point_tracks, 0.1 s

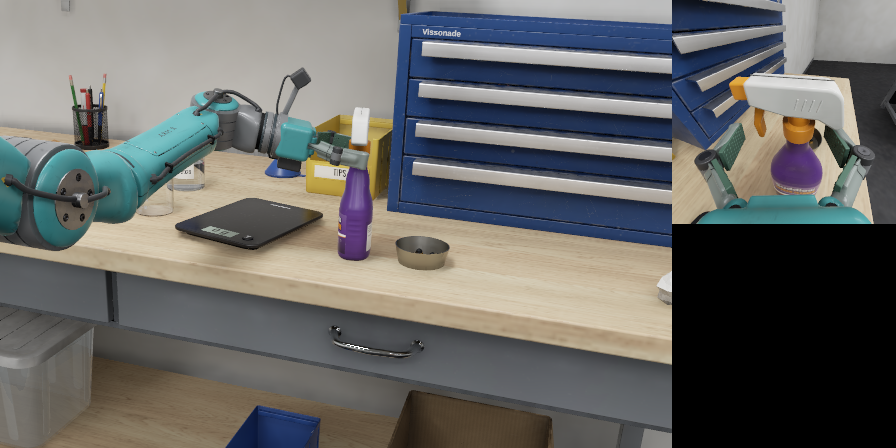R 42 -108 1125, 97 20 15, 8 31 -95, 96. Camera 1263, 5 -95 -31
0: (286.2, 136.1, 1.107)
1: (358.4, 144.7, 1.179)
2: (367.0, 161.5, 1.070)

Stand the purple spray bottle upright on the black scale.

0: (286.3, 137.1, 1.104)
1: (357.0, 145.2, 1.180)
2: (368.2, 162.0, 1.071)
